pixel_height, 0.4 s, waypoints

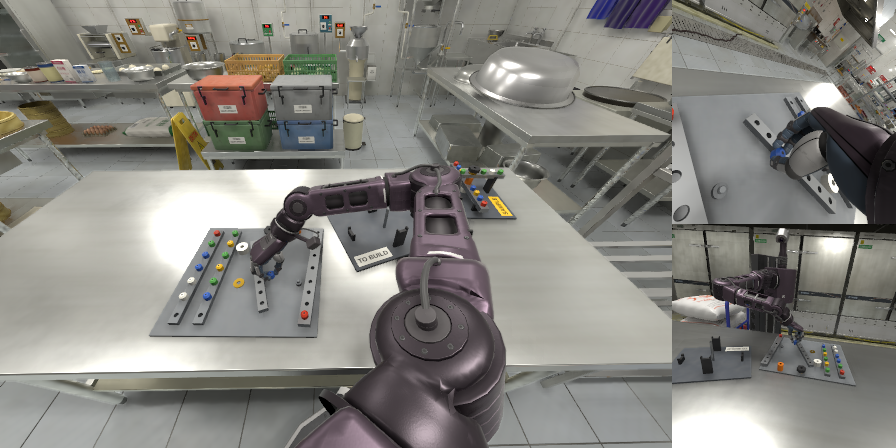R -160 475 314, -4 100 -2, -88 -4 -47, 8, tips 13 28 104, 21 48 105, 5 51 105, -8 34 49, -18 34 44. Base. Head -52 44. Camera 531, 0 70 72, 100 0 0

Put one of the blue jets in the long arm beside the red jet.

R298290061499500500492t502522491i497489496m500488495r500501499l500500500 B500500500
